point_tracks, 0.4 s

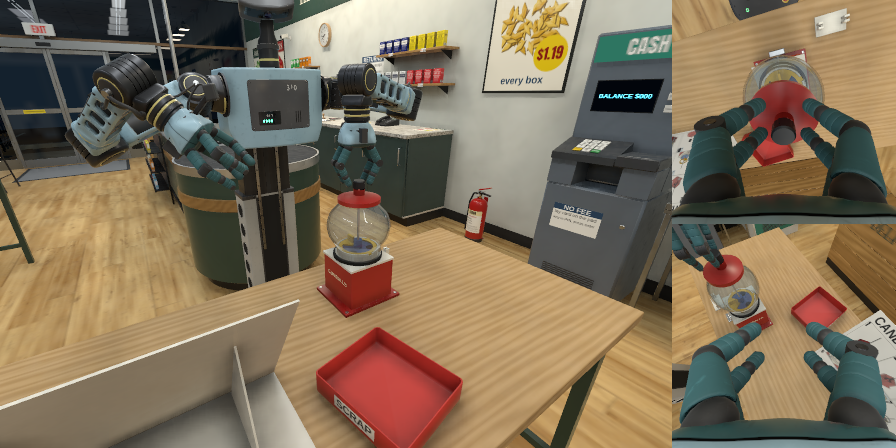R -177 -97 587, 74 61 29, 5 38 -92, 46, tips 19 -31 131, 19 31 131, -19 31 131, -19 -31 131. L 50 -111 789, 1 92 38, 95 -13 28, 37, tips 19 27 131, 19 -27 131, -19 -27 131, -19 28 131. Base. Camera 519, -1 -92 -38
0: (180.0, 124.2, 0.552)
1: (241.8, 166.0, 0.617)
2: (233.4, 174.4, 0.557)
3: (0.019, -0.031, 0.131)
4: (0.019, 0.031, 0.131)
5: (-0.019, 0.031, 0.131)
6: (-0.019, -0.031, 0.131)
10: (355.9, 126.8, 0.743)
11: (366.1, 176.6, 0.797)
12: (344.3, 178.7, 0.781)
13: (0.019, 0.027, 0.131)
14: (0.019, -0.027, 0.131)
15: (-0.019, -0.027, 0.131)
16: (-0.019, 0.028, 0.131)
base: (0.000, 0.000, 0.000)

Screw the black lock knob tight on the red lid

0: (179.9, 124.2, 0.552)
1: (241.7, 166.0, 0.618)
2: (233.3, 174.4, 0.557)
10: (353.5, 126.7, 0.741)
11: (362.2, 175.9, 0.802)
12: (343.6, 179.4, 0.772)
13: (0.019, 0.026, 0.131)
16: (-0.019, 0.029, 0.131)
